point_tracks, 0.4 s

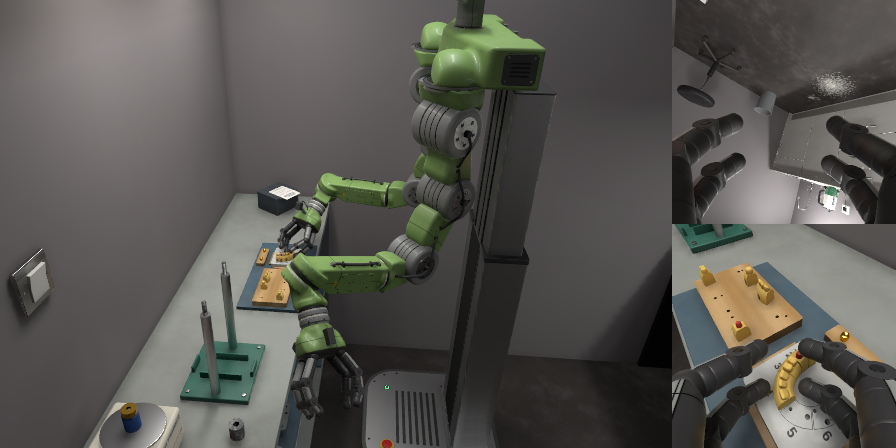R -149 82 1655, -50 81 -30, -79 -29 54, 23, tips 18 -20 146, 18 19 147, -18 20 146, -18 -20 146. L -6 335 959, 23 92 -33, 82 0 57, 66, tips 18 41 147, 18 -41 147, -18 -41 147, -18 41 147. Base. Camera 1711, 1 -88 -48
0: (308.0, 218.2, 1.690)
1: (293.5, 250.7, 1.643)
2: (283.5, 246.4, 1.666)
3: (0.018, -0.020, 0.146)
4: (0.018, 0.019, 0.147)
5: (-0.018, 0.020, 0.146)
6: (-0.018, -0.020, 0.146)
10: (317.7, 339.8, 0.998)
11: (350.3, 399.6, 0.983)
12: (311.9, 408.8, 0.935)
13: (0.018, 0.041, 0.147)
14: (0.018, -0.041, 0.147)
15: (-0.018, -0.041, 0.147)
16: (-0.018, 0.041, 0.147)
base: (0.000, 0.000, 0.000)

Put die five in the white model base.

0: (302.1, 212.4, 1.661)
1: (290.1, 246.1, 1.612)
2: (279.1, 242.3, 1.632)
10: (317.8, 339.8, 0.998)
11: (350.5, 399.5, 0.983)
12: (311.9, 408.8, 0.934)
